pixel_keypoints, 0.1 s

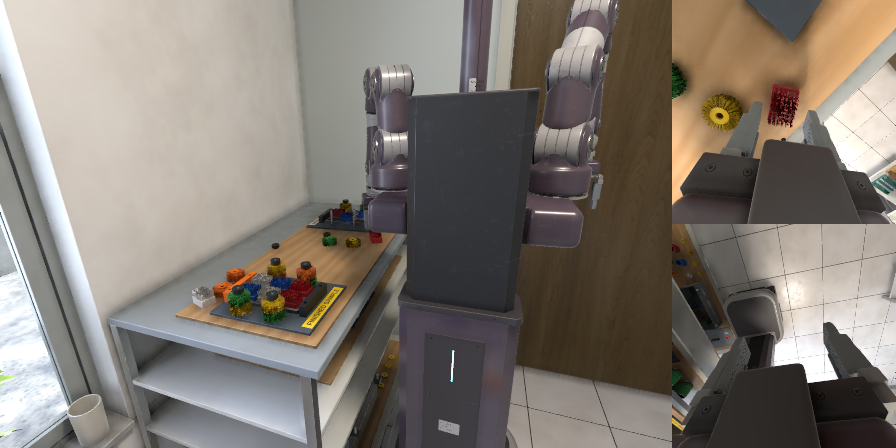R 690 -61 1035, 5 95 31, 92 7 -37, 94. L 147 3 1311, 4 90 44, 99 -8 8, 54. Base. Camera 494, -5 -95 -31

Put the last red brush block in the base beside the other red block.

R739406500 L538462504548506504528508504 B500500500
